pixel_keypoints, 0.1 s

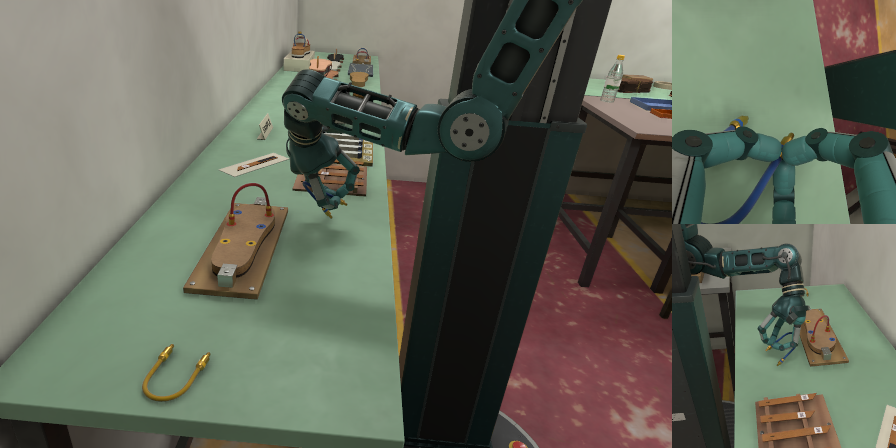R 6 -48 960, 43 73 54, 66 15 -73, 5, tips 0 -12 136, 7 4 134, -11 7 137. Base. Camera 458, 6 -88 -46

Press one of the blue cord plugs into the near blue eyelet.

R471364479490444478497447483t500503498i498499499m504497497 B500500500
